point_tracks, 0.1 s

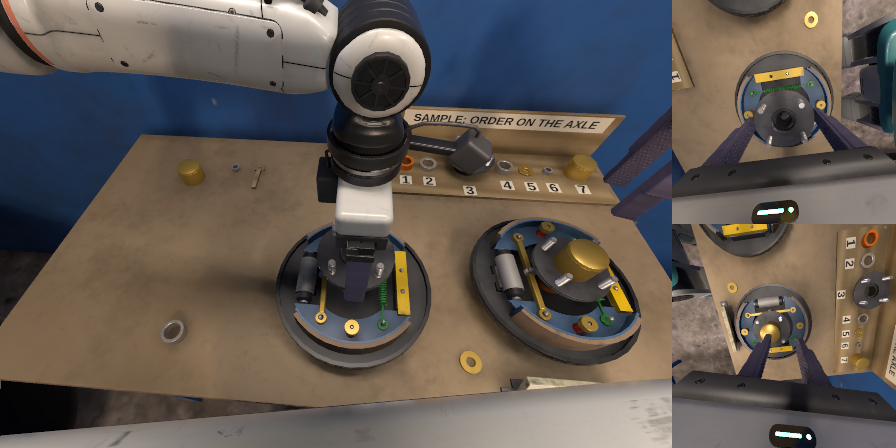R 358 -40 361, 0 58 81, 34 -76 55, 47. L 28 40 402, 0 58 81, -8 81 -58, 108. Base. Head -4 54. Camera 507, 0 -58 -81
0: (730.5, 101.5, 0.264)
1: (629.8, 210.7, 0.343)
2: (618.4, 172.7, 0.380)
10: (361.2, 194.5, 0.305)
11: (353.4, 296.2, 0.365)
12: (356.7, 215.1, 0.440)
base: (0.000, 0.000, 0.000)
head: (-0.074, 0.947)

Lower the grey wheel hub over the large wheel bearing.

0: (730.8, 101.8, 0.264)
1: (630.0, 211.0, 0.343)
2: (618.6, 172.9, 0.380)
10: (359.5, 210.5, 0.326)
11: (352.5, 300.3, 0.390)
12: (355.6, 228.1, 0.458)
